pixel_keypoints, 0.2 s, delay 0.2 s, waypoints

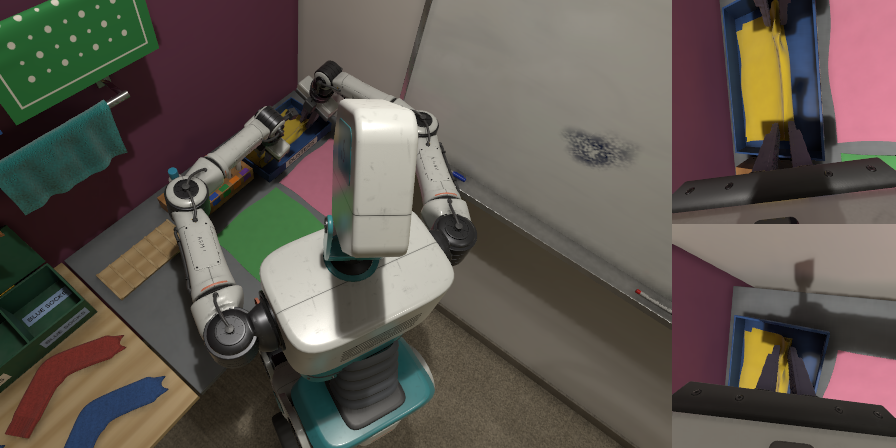R -97 -336 1398, -30 26 92, 72 70 3, 16. L -219 -209 1307, -21 17 96, 75 66 5, 16. Base. Camera 1799, 8 -53 -85

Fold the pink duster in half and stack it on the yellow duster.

R483316490470341491478353491 L433376489435404490427392490 B500500500
